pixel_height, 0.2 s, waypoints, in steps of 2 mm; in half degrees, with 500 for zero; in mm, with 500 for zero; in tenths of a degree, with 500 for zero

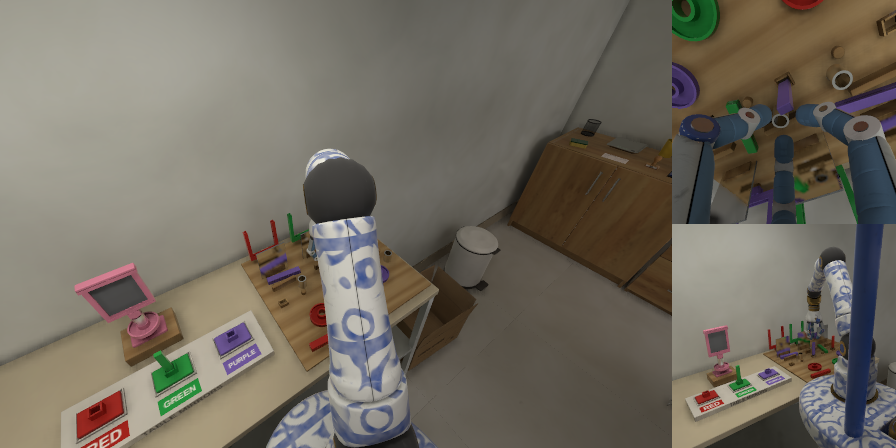R -30 623 599, 0 100 1, -91 -1 42, 25, tips 0 -21 146, 18 10 147, -17 10 147. Base. Camera 1618, 0 65 76, 100 0 0

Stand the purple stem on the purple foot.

R324256489500501499501t500500500i500500500m500500500 B500500500
